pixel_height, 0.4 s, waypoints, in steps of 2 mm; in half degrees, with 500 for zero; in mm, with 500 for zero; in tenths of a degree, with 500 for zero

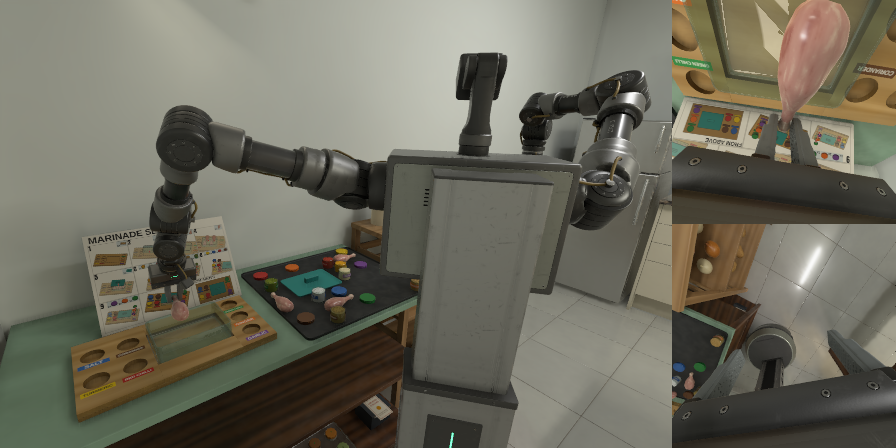R 680 223 1178, 0 100 0, 98 0 -21, 110. L -452 500 859, -21 93 31, -83 0 -56, 17. Base. Camera 1402, 1 30 95, 100 -3 0

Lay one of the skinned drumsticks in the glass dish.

R524189589 L155305448500490500490 B500500500
